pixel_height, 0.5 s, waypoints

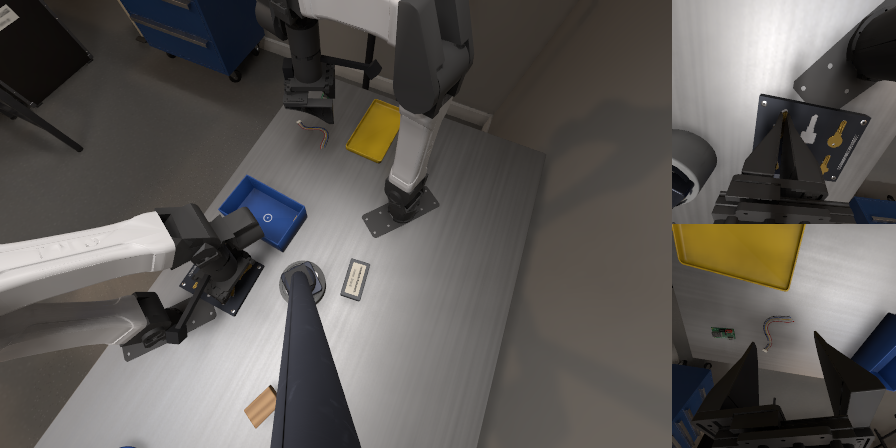R -10 479 482, 2 100 1, -4 2 -100, 75. L -245 592 54, -5 99 -15, -90 2 43, 6. Camera 619, 0 93 36, 100 0 0

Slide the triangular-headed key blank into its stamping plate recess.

R331106140500500500500 L223297025508500498515
